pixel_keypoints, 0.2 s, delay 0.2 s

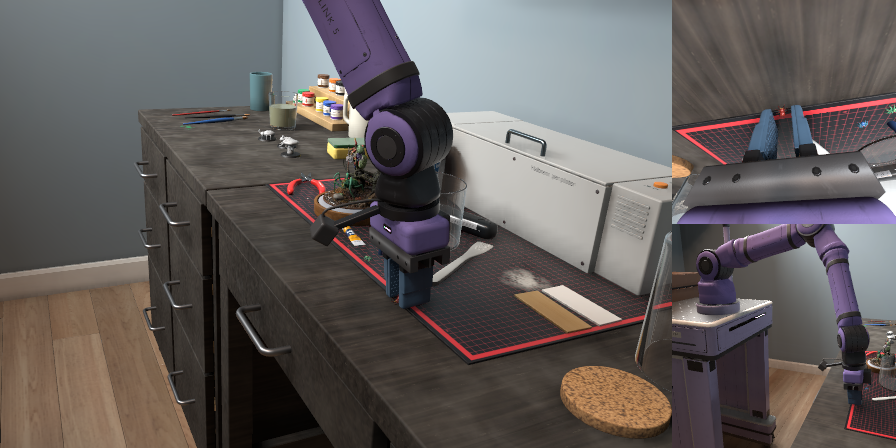R 86 79 773, 4 91 40, -42 -35 84, 21. Camera 358, 5 -93 -36

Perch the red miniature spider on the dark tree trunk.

R572456502578604504563585499
